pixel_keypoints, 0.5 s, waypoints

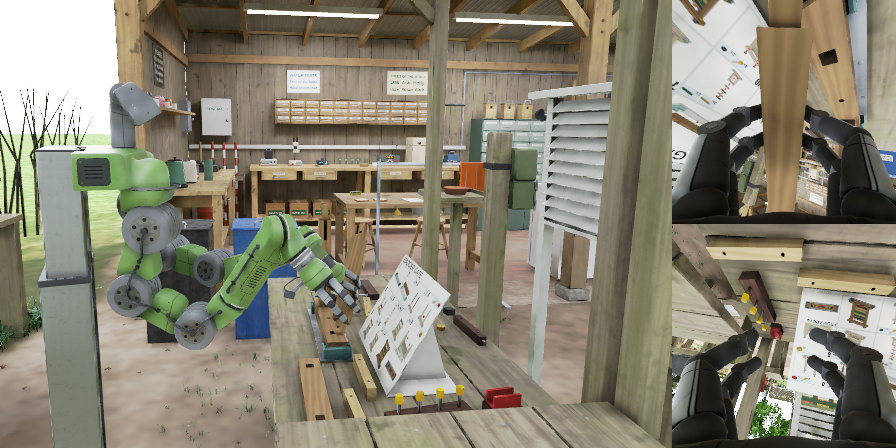R 27 209 1282, 65 76 4, -11 4 99, 56, tips 19 -35 146, 18 36 146, -18 36 146, -18 -36 146. L 30 207 1583, 45 62 65, -87 14 47, 32, tips 19 23 145, 18 -25 146, -18 -25 146, -18 23 145. Base. Camera 1364, 1 -98 -18

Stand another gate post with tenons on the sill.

R478573501513632498508626503t500500500i500501500m500500500r500500500 L477575507500596503510596501t500455471i500560451m500560452r500443453 B500501500
